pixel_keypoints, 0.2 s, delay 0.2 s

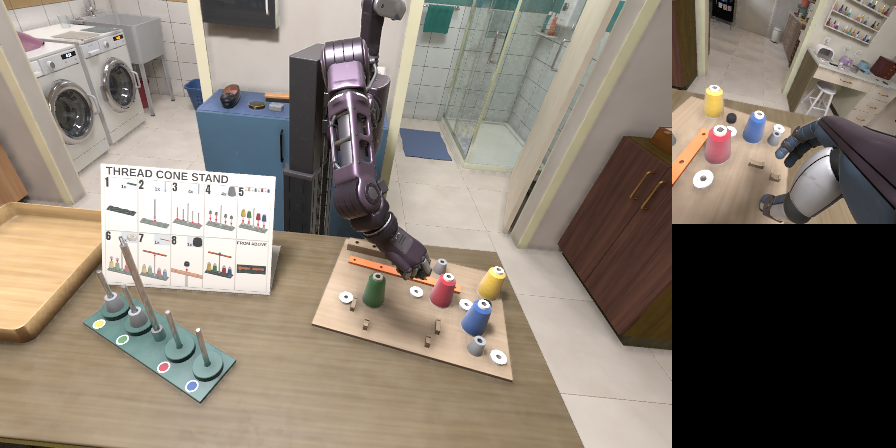R 141 84 696, 9 58 81, 86 36 -36, 38, tips 12 14 104, 20 65 105, 5 64 105, -8 34 55, -18 33 50. Base. Camera 1516, 7 -79 -61

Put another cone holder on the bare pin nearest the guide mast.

R587571528575594533601620519t500500500i500500500m500500500r500500499l500500500 B500500500
